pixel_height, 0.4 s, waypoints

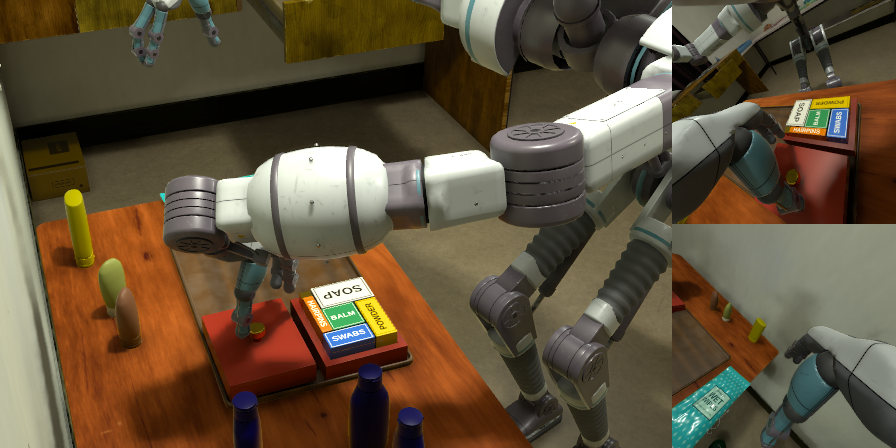R -294 681 1614, 0 100 0, -80 0 -60, 119, tips 21 -14 152, 30 130 154, 6 130 155. L -110 869 1080, 1 100 0, -46 0 -89, 101, tips 21 3 153, 30 -118 155, 5 -118 155. Base. Camera 972, 0 56 83, 100 0 0

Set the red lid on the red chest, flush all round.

R180046292500500500500 L256308099500490500501t500500500m500499500 B500500500
